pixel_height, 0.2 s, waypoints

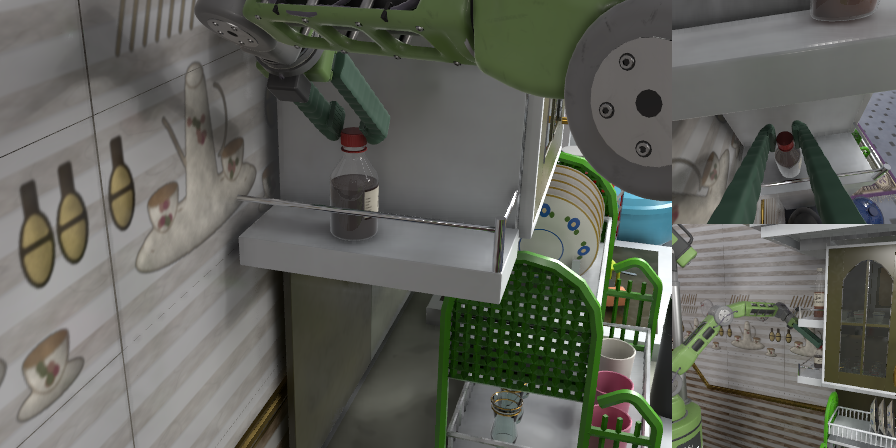R 18 286 975, 28 58 77, 94 -1 -34, 30. Camera 432, 0 39 92, 100 1 0

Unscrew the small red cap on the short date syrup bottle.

R352135127497482500489
